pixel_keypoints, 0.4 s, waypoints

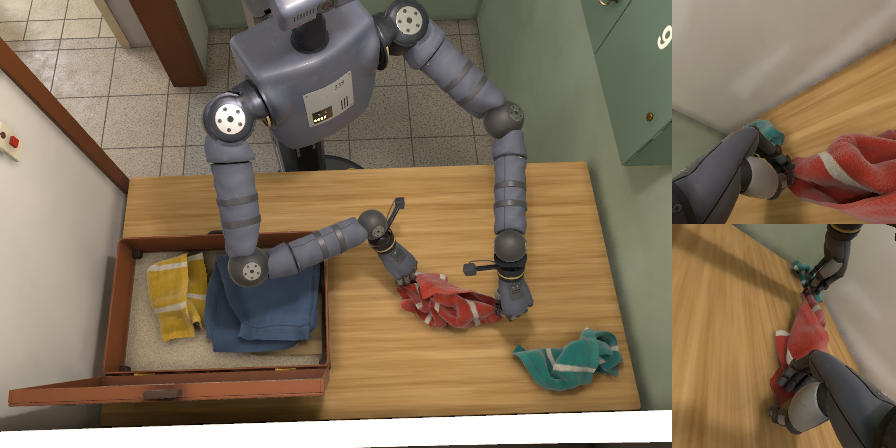R 172 119 1430, -4 36 93, 80 57 -19, 28, tips 16 25 125, 21 68 125, 4 68 125, -13 68 122, -27 71 109. L 417 217 1329, 2 36 93, -30 -89 35, 0, tips 14 -37 125, 22 -51 126, 4 -51 126, -13 -47 122, -28 -49 109. Base. Camera 1402, -2 -35 -94

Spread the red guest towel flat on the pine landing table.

R568543502553553502569572502t500500500i500501501m500500500r499500499l500500500 L688593499671604499674615499t508453471i495527485m501515492r500500500l500500500 B500500500
